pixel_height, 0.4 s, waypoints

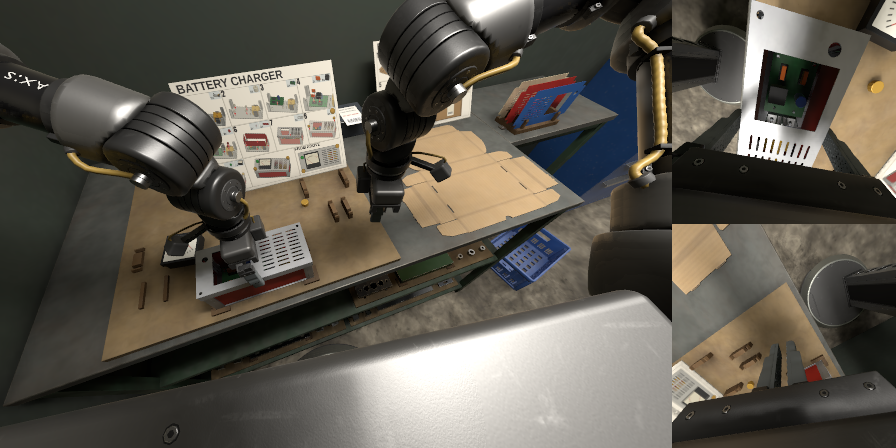R 81 376 290, 0 100 0, 0 0 -100, 9. L -174 439 221, 0 100 1, -34 -1 94, 106. Base. Head -11 55. Camera 544, 0 82 57, 100 0 0

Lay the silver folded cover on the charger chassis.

R374213168501501500501 L254258095499500500490 B500500500
